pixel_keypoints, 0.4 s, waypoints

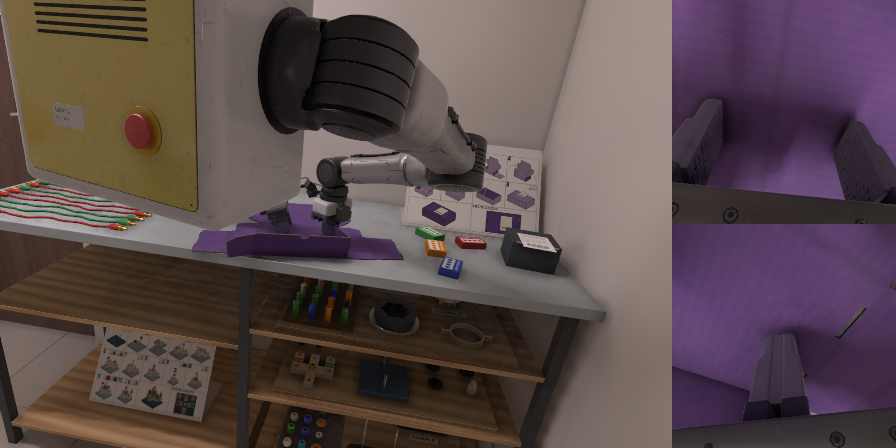R -17 33 1027, -10 93 35, 69 -19 70, 0. L -141 12 1073, 24 90 37, 10 35 -93, 86. Base. Camera 415, 10 -93 -34

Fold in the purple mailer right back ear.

R512442544503506542511505541 L435450501447523497448500504 B500500500
